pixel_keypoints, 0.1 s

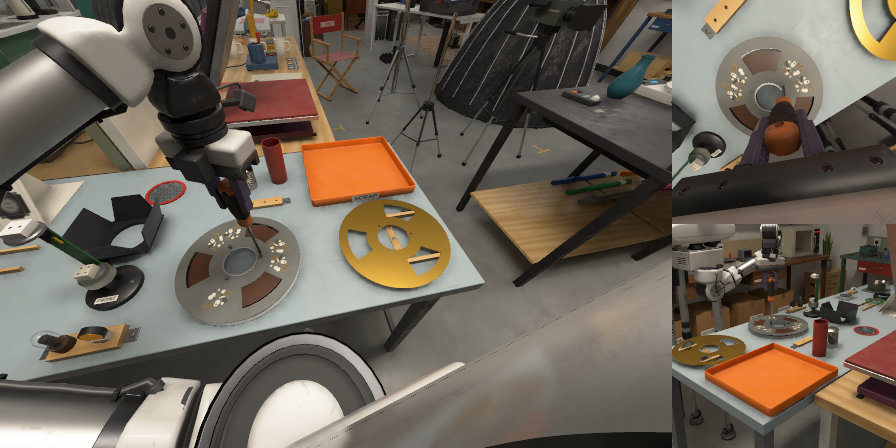R -170 -36 376, 0 64 76, 97 18 -14, 31. Base. Camera 454, 0 -65 -76

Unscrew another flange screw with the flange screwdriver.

R366364499392457513405475485 B500500500
